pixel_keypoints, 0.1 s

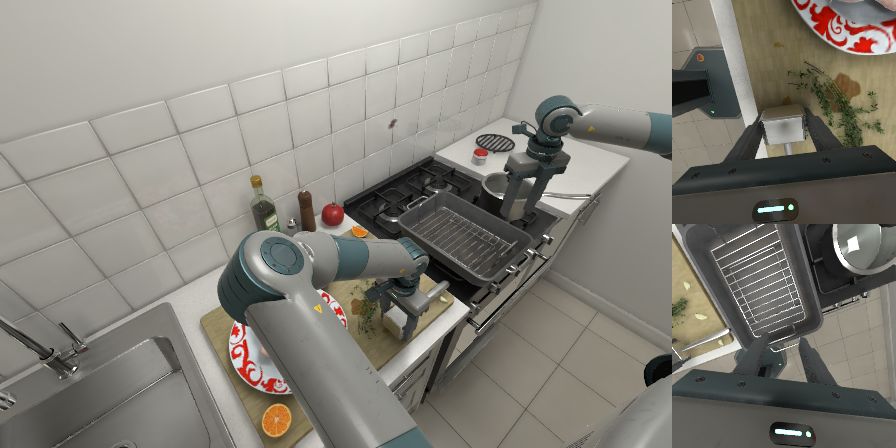R 490 -40 847, 5 75 66, 99 -13 8, 56. L 158 264 822, 4 74 67, -62 -50 60, 70. Base. Camera 788, -4 -74 -67

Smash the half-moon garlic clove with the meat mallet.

R695420500665480500692474500 L566599488548625487573660486 B500500500
